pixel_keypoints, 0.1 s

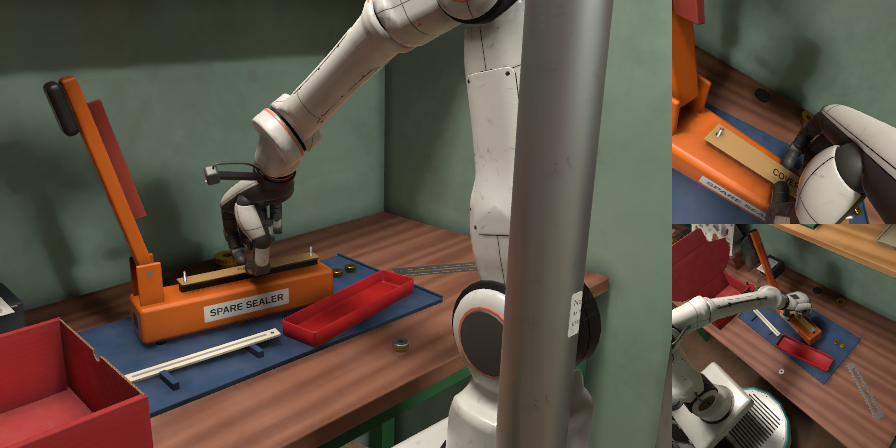R -150 79 1138, 2 95 30, -49 -25 83, 10, tips 24 44 154, 25 87 156, 9 62 98, -14 58 87, -31 57 79. Camera 507, -1 -95 -30

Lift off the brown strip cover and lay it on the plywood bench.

R408461499414565502410560495t501504499i501496499m500500500r500500500l501500500
